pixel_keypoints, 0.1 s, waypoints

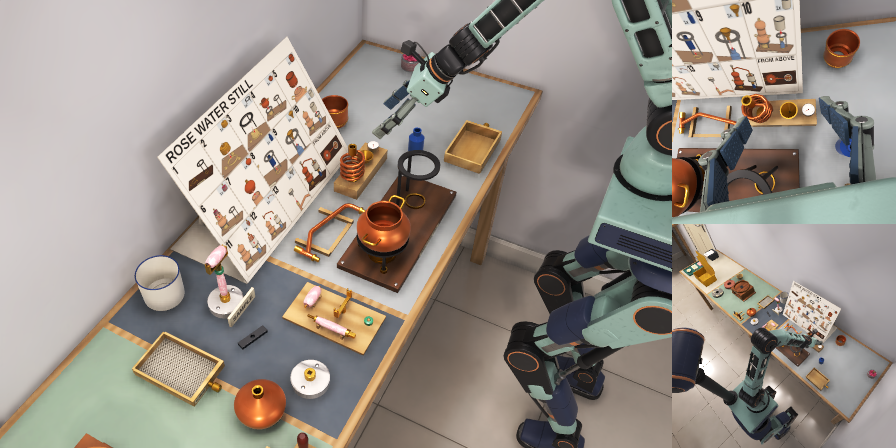R 116 -250 1571, -57 42 71, 28 -71 64, 101. Base. Camera 1167, -1 -68 -74

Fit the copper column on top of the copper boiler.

R576290517536356517549310516 B501500500
